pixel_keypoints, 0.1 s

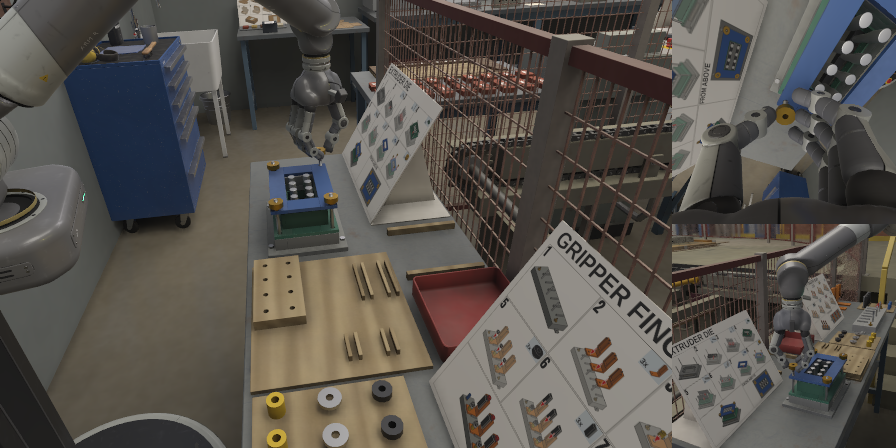R -37 -185 1080, 2 85 53, -85 29 -44, 24, tips 0 -23 176, 30 19 177, 0 25 179, -30 18 177. Base. Camera 1427, -4 -85 -53

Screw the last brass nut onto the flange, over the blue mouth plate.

R481306499489380496478384502t500504499i500500500m500492498r500500500 B500500500
